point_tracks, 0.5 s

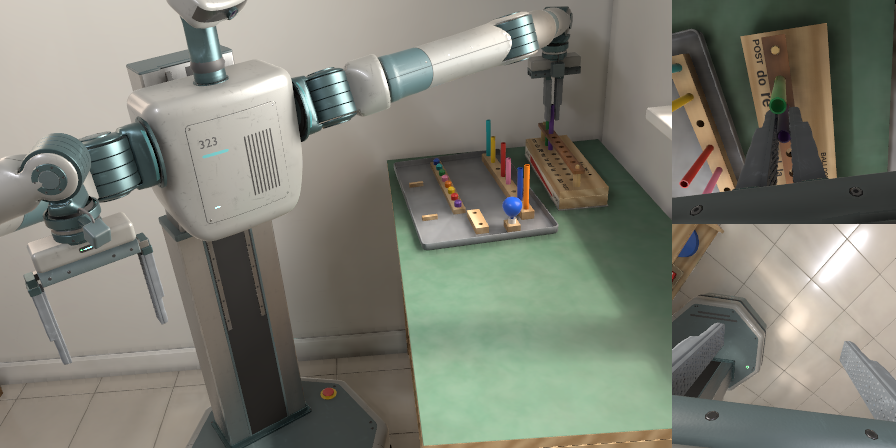R -317 155 940, 11 87 48, -84 34 -41, 128. L 599 -301 1829, 12 87 48, 99 -10 -7, 12. Base. Camera 833, -12 -87 -48
0: (88.4, 260.6, 0.882)
1: (162.5, 311.3, 0.970)
2: (60.2, 353.5, 0.909)
10: (552.6, 72.2, 1.772)
11: (556.7, 113.9, 1.828)
12: (545.0, 115.1, 1.830)
base: (0.000, 0.000, 0.000)

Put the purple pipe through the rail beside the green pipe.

0: (89.4, 260.0, 0.883)
1: (163.3, 310.8, 0.971)
2: (61.0, 352.8, 0.909)
10: (553.3, 67.3, 1.766)
11: (561.9, 109.0, 1.821)
12: (540.6, 111.1, 1.825)
